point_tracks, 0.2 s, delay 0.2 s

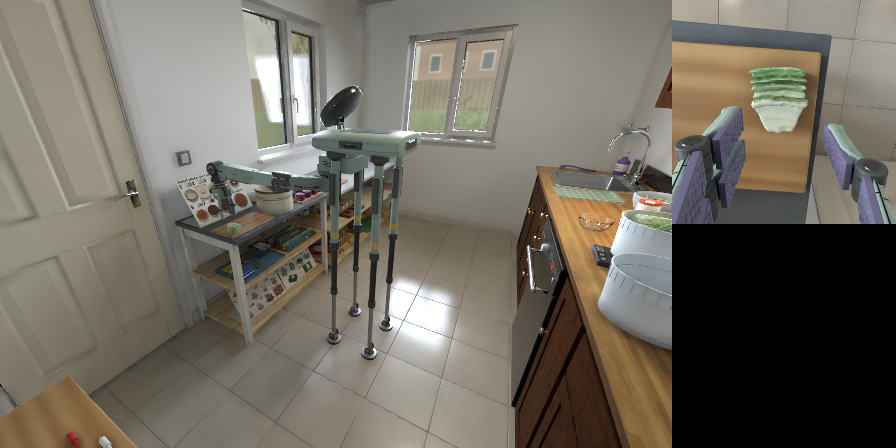R -585 -56 1512, 10 92 38, -43 38 -82, 59. Base. Camera 1467, -1 -91 -41
0: (221.2, 191.1, 1.467)
1: (232.1, 210.1, 1.545)
2: (221.2, 215.2, 1.480)
base: (0.000, 0.000, 0.000)

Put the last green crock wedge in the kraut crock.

0: (222.9, 192.8, 1.471)
1: (233.9, 211.4, 1.551)
2: (221.9, 217.0, 1.479)
